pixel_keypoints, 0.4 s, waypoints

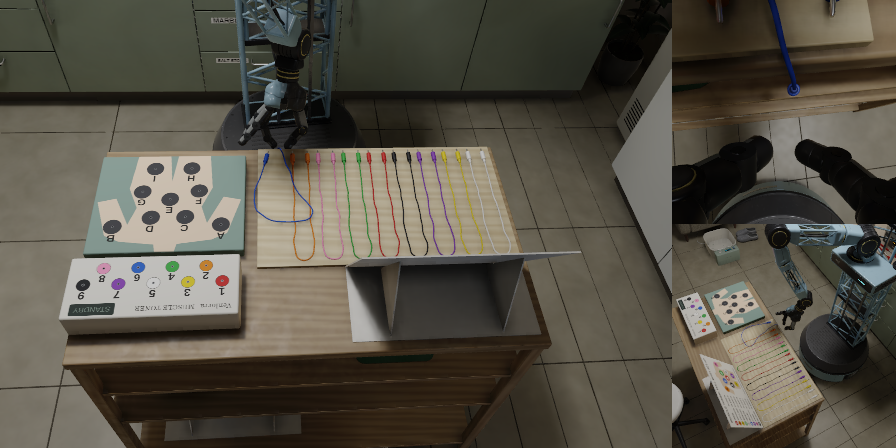R -155 -231 1686, -14 87 47, -99 -14 -3, 17, tips 0 -21 176, 30 104 173, 0 19 178, -30 103 173. Base. Camera 1970, 6 -60 -80

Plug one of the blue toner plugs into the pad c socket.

R449315493452379494436376493t500500500i500516489m500501500r500520485 B500500500
